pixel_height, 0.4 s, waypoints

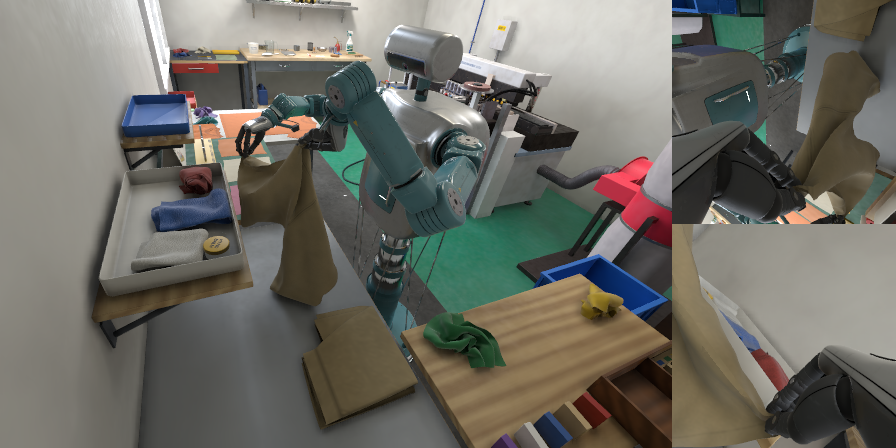R -269 467 995, -35 86 -36, -54 -50 -68, 0, tips 14 37 125, 21 49 125, 5 52 126. L -45 296 712, -75 42 51, -64 -64 -42, 0, tips 16 -35 125, 21 -50 125, 5 -47 126. Base. Camera 860, 4 59 80, 100 -7 0

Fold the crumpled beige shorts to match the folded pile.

R244152395t505537482i497478488m500488493 L306152537t503464483i496523489m501512493 B500500500
